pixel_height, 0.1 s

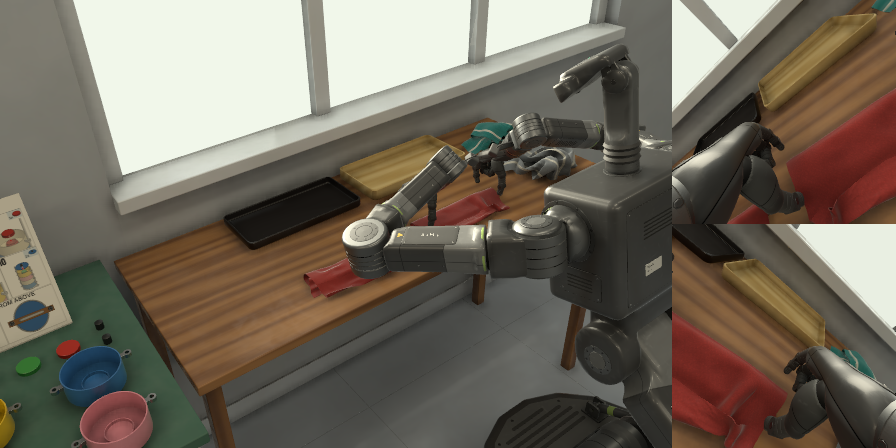R 362 896 1516, 0 100 1, -56 -1 83, 45, tips 15 5 124, 15 88 125, 6 43 74, -10 40 66, -21 39 60. L 160 896 1380, -1 100 1, 56 1 -83, 45, tips 15 -5 125, 15 -88 125, 6 -44 74, -10 -40 66, -21 -39 59. Base. Camera 937, -3 55 83, 100 6 0

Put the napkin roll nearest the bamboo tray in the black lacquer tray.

R487188029499500501499t500501500i500500500m500500500r500500500l500500500 L419218029500500500499t500500500i500500500m500500500r500500499l500500500 B500500500
